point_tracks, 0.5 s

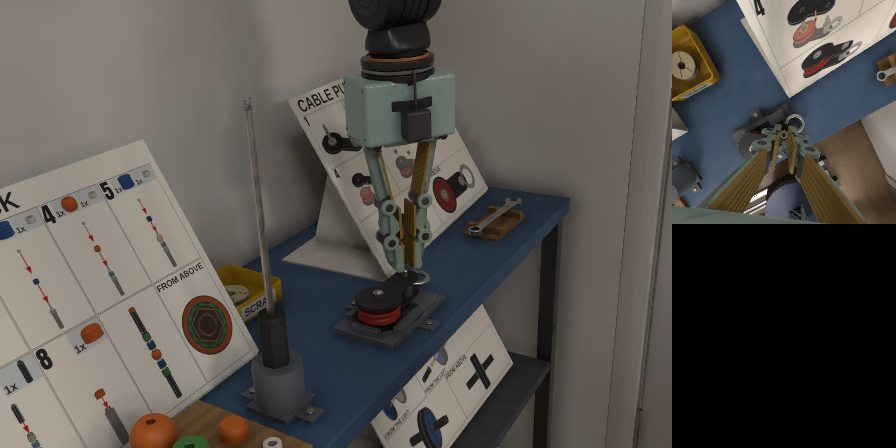R 92 36 988, 7 92 38, 94 -18 27, 12. Camera 495, -7 -92 -38
0: (400.2, 165.5, 0.942)
1: (392.4, 252.3, 0.984)
2: (414.0, 247.7, 0.992)

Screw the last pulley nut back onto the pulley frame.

0: (400.4, 172.6, 0.945)
1: (396.5, 258.0, 0.988)
2: (410.4, 255.0, 0.994)
